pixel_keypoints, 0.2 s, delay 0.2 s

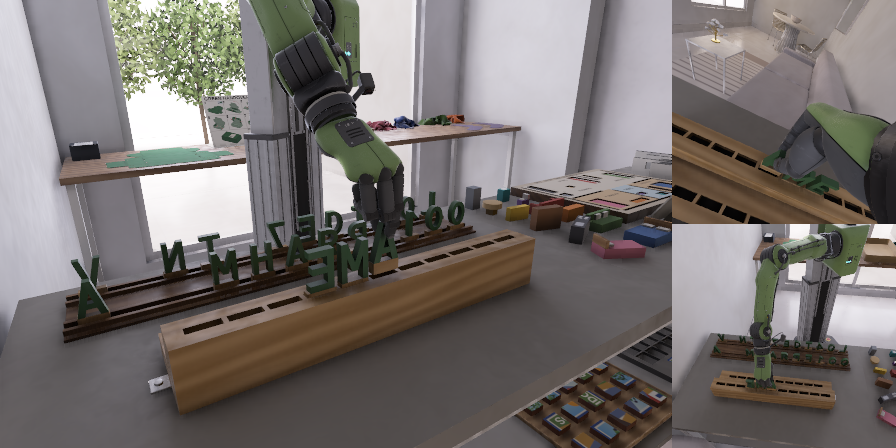R 61 1 528, 18 90 41, 46 29 -84, 2, tips 15 33 124, 16 57 126, 6 44 72, -10 40 64. Base. Camera 321, -3 -95 -32

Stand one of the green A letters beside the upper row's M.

R533366505543502501550507508t500503500i501497500m500499500r500500500 B500500500
